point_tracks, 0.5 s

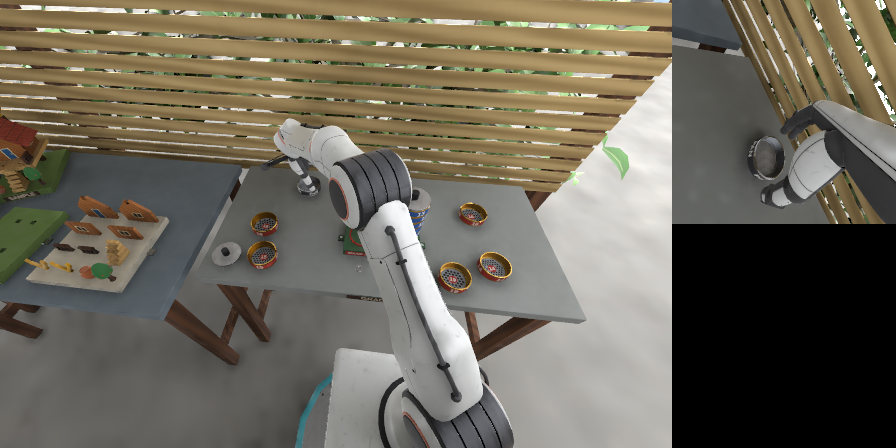R -109 -180 1002, 27 55 79, -31 -73 61, 108, tips 21 2 177, 34 131 178, 9 131 178, -14 57 94, -30 55 85. Base. Camera 736, 0 -63 -77
0: (294.2, 151.8, 0.907)
1: (310.7, 186.6, 0.963)
2: (302.5, 165.9, 1.041)
3: (0.021, 0.002, 0.177)
4: (0.034, 0.131, 0.178)
5: (0.009, 0.131, 0.178)
6: (-0.014, 0.057, 0.094)
7: (-0.030, 0.055, 0.085)
base: (0.000, 0.000, 0.000)

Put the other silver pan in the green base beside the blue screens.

0: (294.0, 151.6, 0.912)
1: (310.3, 186.2, 0.970)
2: (301.7, 165.2, 1.046)
7: (-0.031, 0.056, 0.084)
